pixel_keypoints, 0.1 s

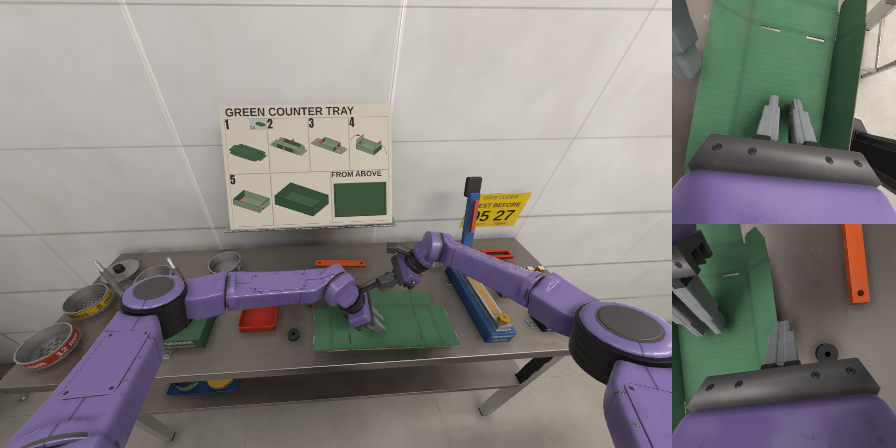R 145 191 724, -57 63 53, -5 -67 74, 0. L 115 274 647, 56 65 51, 4 60 -80, 18. Base. Camera 627, 0 -80 -60

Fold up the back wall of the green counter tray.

R576558494547596482546587484 L518619512542661506539638516 B500500500
